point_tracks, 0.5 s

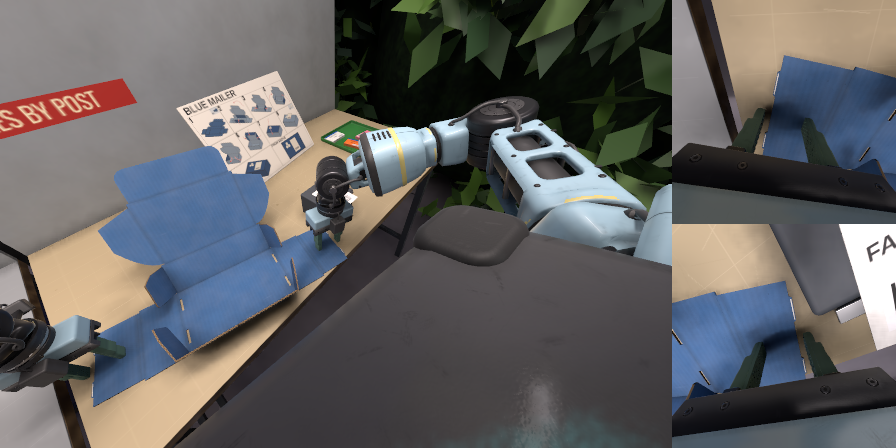R -22 48 623, -7 70 71, 83 -36 43, 50. L -451 264 429, 6 64 76, 82 -47 32, 50. Base. Head -40 48. Camera 509, 0 -67 -74
0: (329.2, 207.9, 0.538)
1: (316.1, 245.3, 0.608)
2: (337.4, 235.5, 0.638)
10: (30.2, 347.5, 0.337)
11: (120.0, 349.3, 0.440)
12: (77.8, 373.5, 0.417)
base: (0.000, 0.000, 0.000)
head: (-0.698, 0.838)

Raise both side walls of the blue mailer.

0: (326.2, 209.3, 0.536)
1: (313.4, 246.8, 0.606)
2: (334.9, 236.9, 0.636)
10: (38.4, 344.4, 0.342)
11: (125.5, 347.1, 0.444)
12: (83.9, 371.0, 0.422)
head: (-0.697, 0.838)
